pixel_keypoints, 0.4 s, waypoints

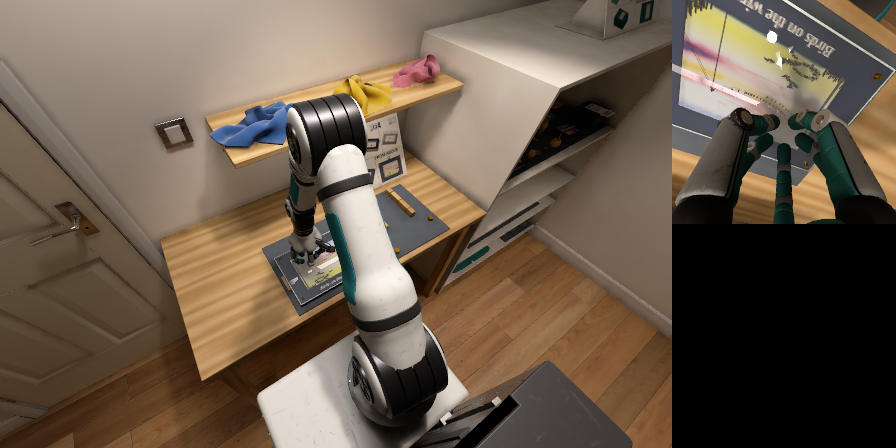R -98 112 1000, 0 64 77, -100 5 -4, 28, tips 0 -22 147, 21 -7 147, 13 18 147, -13 18 147, -21 -7 146. Base. Head -32 50. Camera 911, 0 -64 -77

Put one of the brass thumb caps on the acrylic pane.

R468515500477546500466548500t500500500i500500500m500500500r500500500l499500501 B491383504 E501500
